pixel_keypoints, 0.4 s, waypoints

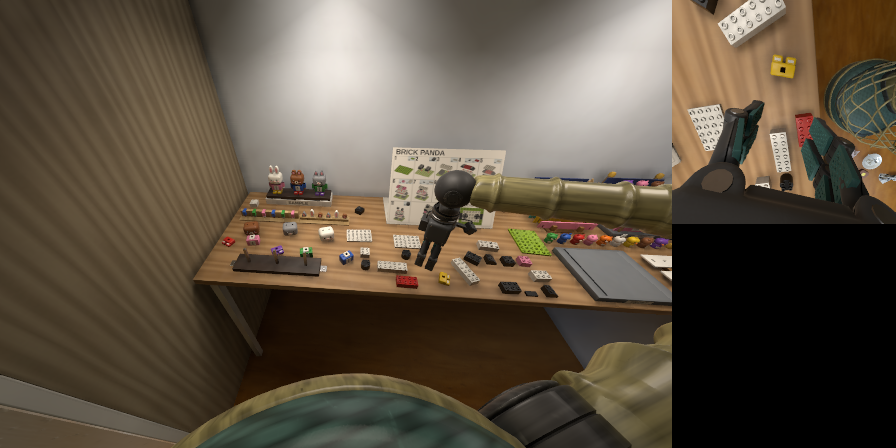R 274 93 670, 0 75 66, -51 57 -65, 60. Base. Head -16 41. Camera 1376, 0 -75 -66

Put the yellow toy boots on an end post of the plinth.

R623525533610553526609579532 B500500500 E501500
